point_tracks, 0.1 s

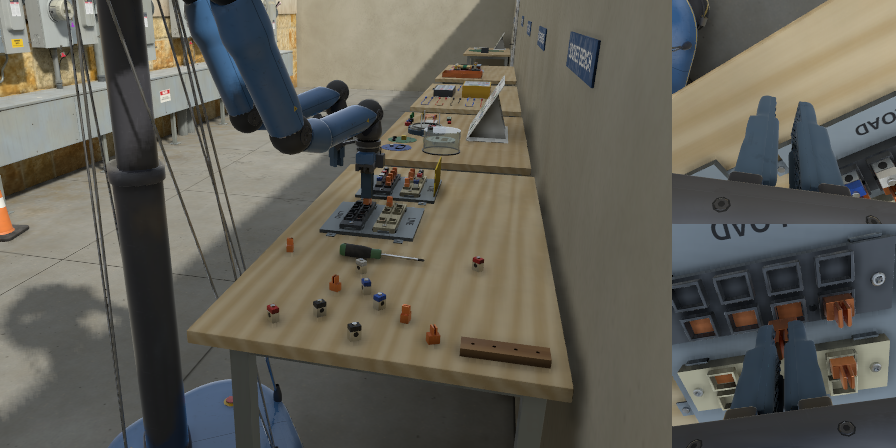R 87 -87 1650, 0 94 34, 26 -33 91, 9. L 2 -200 1902, -1 94 35, 82 -20 54, 14. Base. Camera 564, 0 -94 -34
0: (367.0, 150.1, 1.609)
1: (365.0, 193.5, 1.636)
2: (367.2, 190.7, 1.663)
10: (335.9, 124.3, 1.860)
11: (340.0, 160.5, 1.911)
12: (331.3, 161.9, 1.893)
base: (0.000, 0.000, 0.000)

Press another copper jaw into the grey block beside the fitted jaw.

0: (365.9, 152.0, 1.616)
1: (364.2, 194.6, 1.648)
2: (365.7, 192.6, 1.667)
